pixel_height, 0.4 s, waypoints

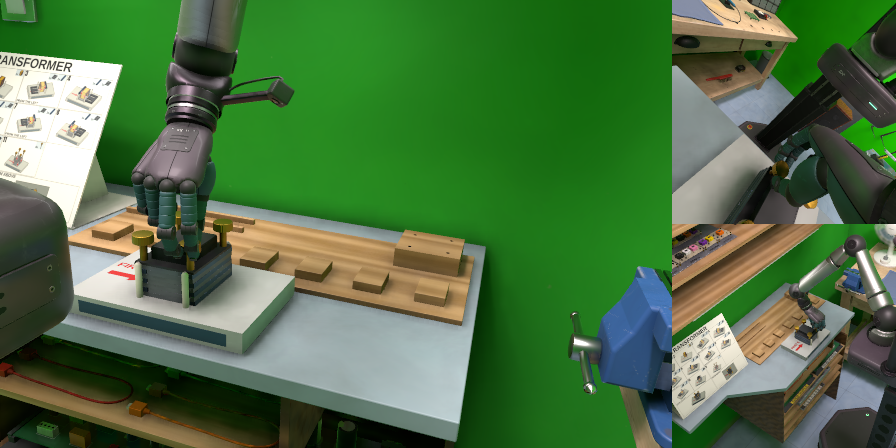R -155 253 595, 0 100 0, -10 0 -99, 16, tips 14 30 124, 24 61 126, 5 61 125, -10 40 61, -21 40 55. Base. Camera 361, 2 34 94, 100 -6 0

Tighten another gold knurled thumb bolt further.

R189242108500539500485t505531487i497483494m500484493r500501497l500500498 B500500500
